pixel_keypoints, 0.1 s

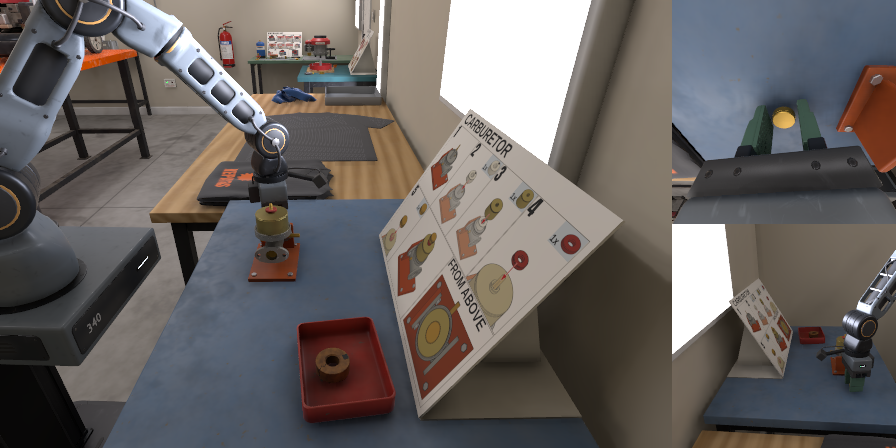R -130 -5 857, 2 87 49, 21 47 -86, 33. Camera 427, 0 -88 -48

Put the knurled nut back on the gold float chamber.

R434418500439492484439498516
